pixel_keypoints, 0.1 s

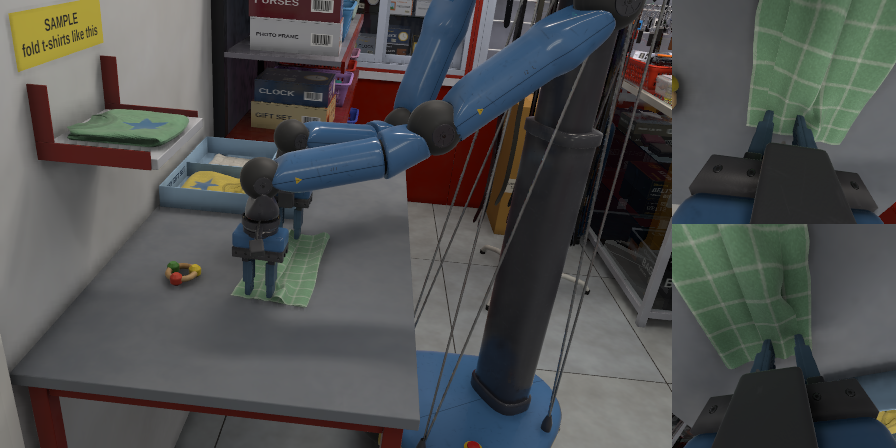R -108 17 1353, -7 90 43, -99 -12 10, 31. L -145 121 1132, -7 90 43, 99 12 -11, 30. Base. Camera 1443, 7 -90 -43

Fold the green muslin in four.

R451437501462511500438507501 L422510500435597500407591501 B500500500
